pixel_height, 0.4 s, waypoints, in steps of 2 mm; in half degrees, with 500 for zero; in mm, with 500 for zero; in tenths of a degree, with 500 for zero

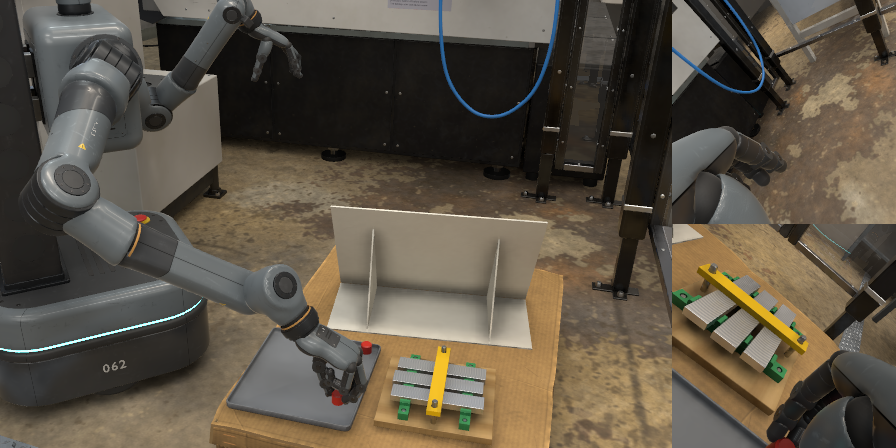R 12 784 980, 0 100 0, 97 0 -24, 11, tips 17 32 123, 24 58 124, 6 63 125, -13 40 59. L -150 458 1847, 0 100 0, -89 0 -45, 96, tips 17 13 122, 29 -106 123, 6 -107 125, -18 -107 121. Base. Camera 1000, 0 43 90, 100 -1 0

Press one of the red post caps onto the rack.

R389386120499512500489t504532487i499486494m500484492r500501499 L276073271 B500500500
